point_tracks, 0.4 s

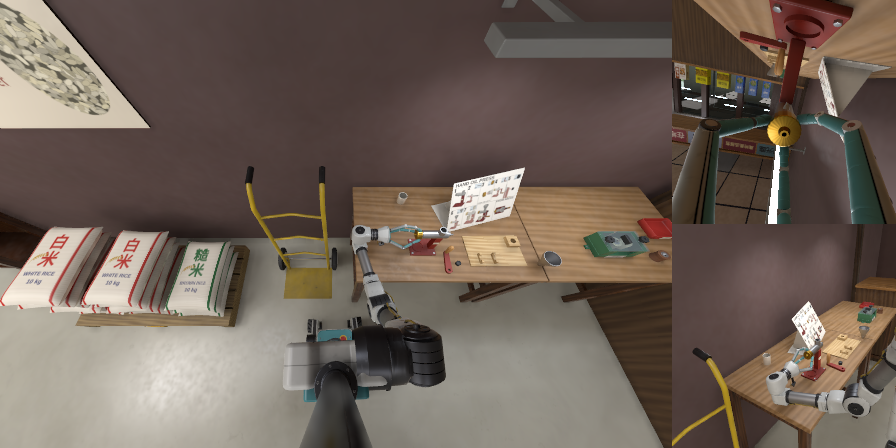R 408 52 1115, 100 0 0, 0 -98 18, 42, tips 0 -27 198, 24 14 199, -24 14 199. Base. Camera 1166, 0 -48 -87
0: (392.8, 233.5, 1.115)
1: (417.3, 239.7, 1.109)
2: (416.5, 227.3, 1.120)
3: (0.000, -0.027, 0.198)
4: (0.024, 0.014, 0.199)
5: (-0.024, 0.014, 0.199)
base: (0.000, 0.000, 0.000)

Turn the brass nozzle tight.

0: (392.8, 233.4, 1.115)
1: (415.6, 236.0, 1.133)
2: (418.4, 230.7, 1.095)
3: (0.000, -0.001, 0.190)
4: (-0.012, -0.007, 0.183)
5: (0.012, -0.007, 0.184)
